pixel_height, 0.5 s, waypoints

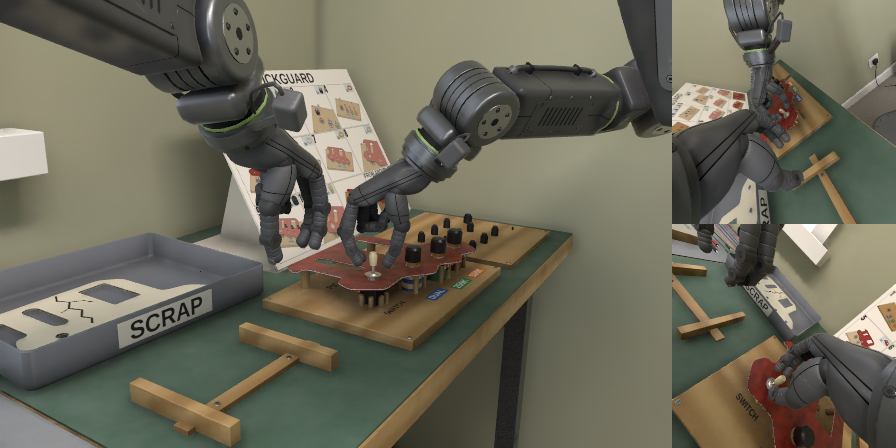R 44 217 653, -3 100 -4, -95 -2 32, 20, tips 13 23 104, 20 56 105, 5 56 105, -8 34 55, -18 33 50. L -39 165 531, 0 100 0, -52 0 -85, 40, tips 13 -13 104, 20 -66 105, 6 -65 105, -8 -34 56, -18 -33 50. Base. Camera 273, 0 26 96, 100 -1 0

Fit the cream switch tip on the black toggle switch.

R373243071500500500501t500500500i500500500m500500500r500500500l501500499 L292243108500500500499t500500500i500501500m500499500r499500500l500500500 B500500500
